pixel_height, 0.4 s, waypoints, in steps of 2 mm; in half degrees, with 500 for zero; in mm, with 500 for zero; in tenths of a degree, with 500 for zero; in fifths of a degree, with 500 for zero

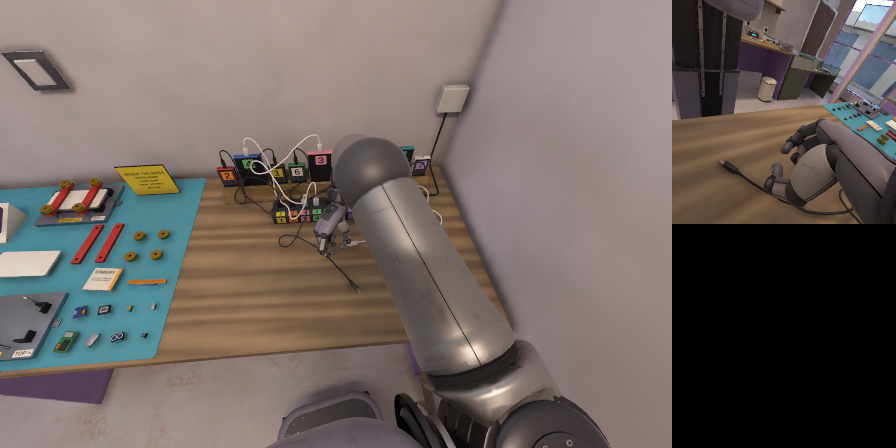R 4 554 329, 25 88 -40, -79 -5 -61, 8, tips 15 25 91, 15 54 92, 5 37 63, -8 34 55. Base. Head -15 53. Camera 1485, 0 80 60, 100 0 0

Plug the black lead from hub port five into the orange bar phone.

R351284424500500500499t500500500i500500500m500500500r500500500 B500500500
